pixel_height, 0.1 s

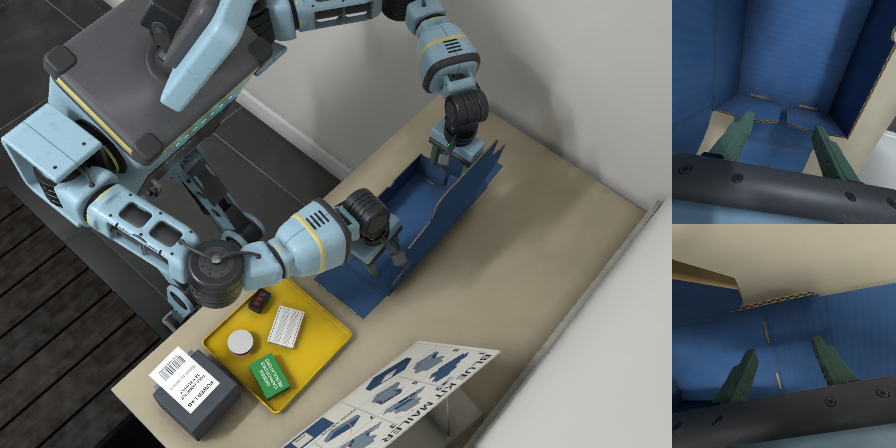R 145 1282 693, 25 97 6, -63 21 -75, 65. L 300 1247 908, 1 100 0, -76 0 65, 70. Base. Camera 1330, 3 86 52, 100 -3 0

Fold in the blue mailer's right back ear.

R375274047526497491460 L448172063503500503502 B500500500
